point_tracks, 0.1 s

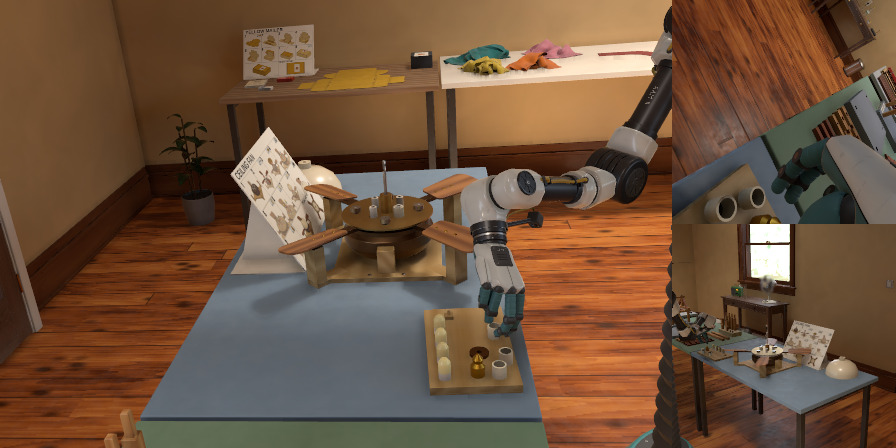R 284 174 1250, -15 94 31, 27 34 -90, 34, tips 15 22 125, 24 71 125, 6 71 126, -10 41 66, -22 39 59. Base. Camera 1524, -9 -92 -38
0: (511.1, 259.0, 1.213)
1: (488.3, 314.7, 1.274)
2: (502.9, 328.9, 1.226)
3: (0.015, 0.022, 0.125)
4: (0.024, 0.071, 0.125)
5: (0.006, 0.071, 0.126)
6: (-0.010, 0.041, 0.066)
7: (-0.022, 0.039, 0.059)
base: (0.000, 0.000, 0.000)

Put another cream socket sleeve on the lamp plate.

0: (513.9, 267.3, 1.188)
1: (489.6, 324.6, 1.247)
2: (507.7, 339.1, 1.199)
4: (0.024, 0.072, 0.125)
6: (-0.010, 0.041, 0.065)
7: (-0.021, 0.039, 0.060)
